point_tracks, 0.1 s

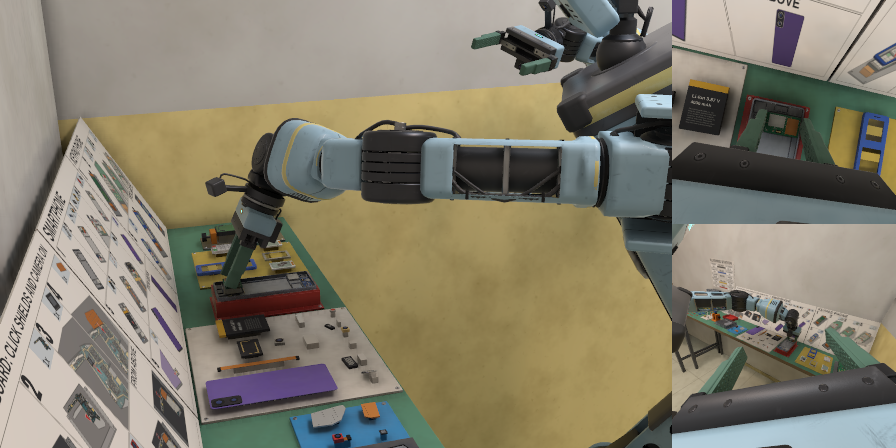R 313 -318 1496, -75 28 -60, -64 -53 56, 110. L -174 84 1303, -40 90 15, -24 -26 94, 47. Base. Camera 501, -4 -96 -29
0: (538.2, 45.3, 1.567)
1: (527.0, 69.3, 1.460)
2: (474.9, 41.2, 1.532)
10: (257.6, 207.7, 1.285)
11: (227.3, 267.3, 1.335)
12: (232.0, 280.4, 1.272)
base: (0.000, 0.000, 0.000)

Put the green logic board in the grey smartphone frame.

10: (257.2, 210.7, 1.287)
11: (227.1, 270.3, 1.335)
12: (231.6, 283.2, 1.274)
